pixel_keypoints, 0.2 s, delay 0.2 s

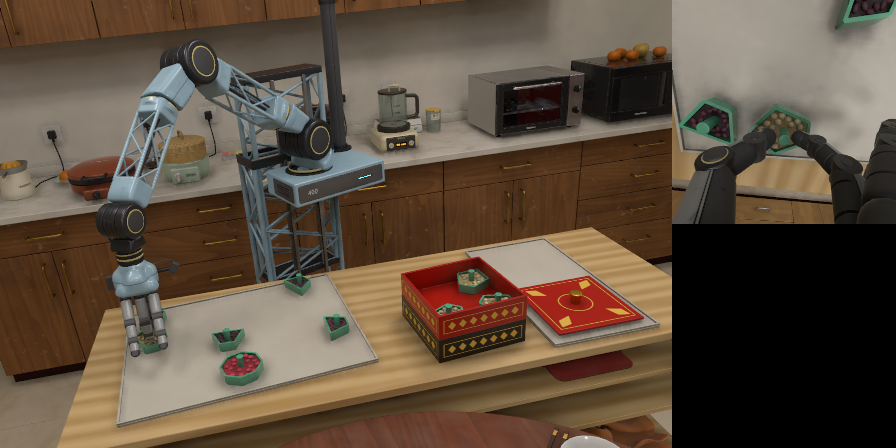R -458 252 1372, 11 93 34, 34 29 -90, 20, tips 0 -23 176, 30 123 159, 0 20 178, -30 123 159. Base. Camera 782, -9 -92 -39

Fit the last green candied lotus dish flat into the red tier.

R302586500312650493313655506t500506500i500502498m500492498r500502498 B500500500
